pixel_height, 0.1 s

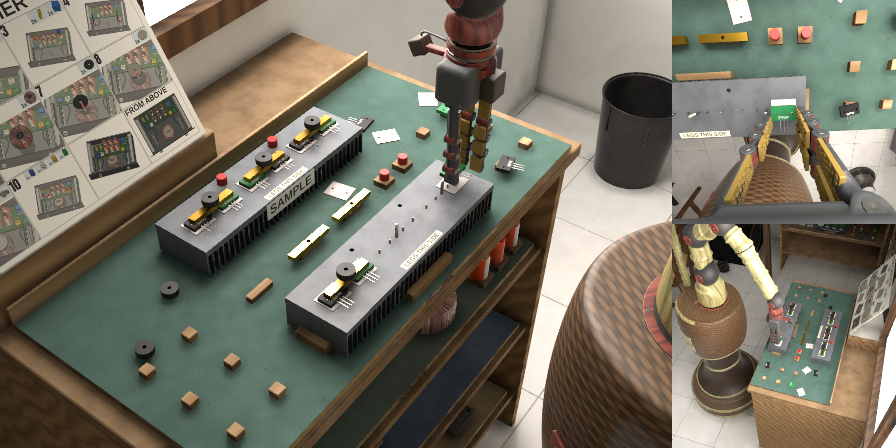R 166 783 1000, 1 100 0, 61 -1 79, 35. Base. Camera 890, -1 67 74, 100 2 0

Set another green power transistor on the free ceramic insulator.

R460166100500500500466
